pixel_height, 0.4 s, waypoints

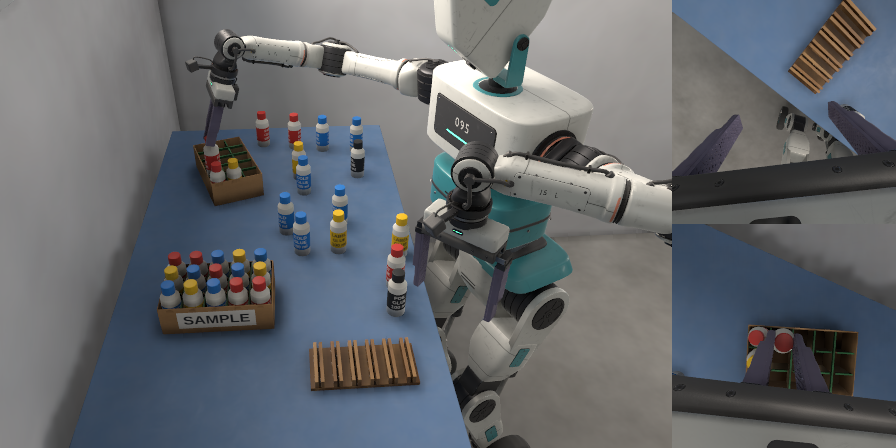R -337 750 1395, -29 95 -10, -32 0 95, 26. L 205 706 746, 0 100 0, -78 0 63, 128. Base. Camera 919, 0 60 80, 100 0 0

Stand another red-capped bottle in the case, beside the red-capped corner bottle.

R211153123500500500475 L453294214 B500500500
